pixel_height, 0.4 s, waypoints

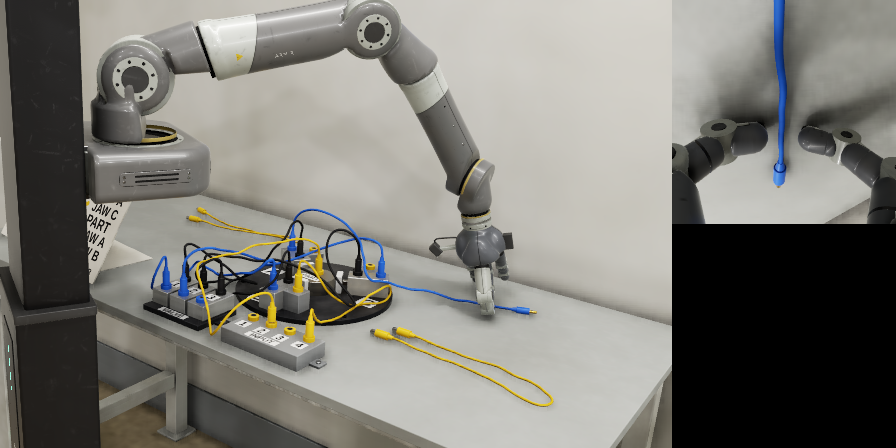R 354 628 1519, 25 97 0, 21 -5 98, 24, tips 0 -25 158, 30 125 156, 0 22 160, -30 125 157. Base. Camera 636, 2 30 96, 100 -6 0

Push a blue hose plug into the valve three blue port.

R504276075499500494499t500501500i500500500m500500500r500500500 B500500500
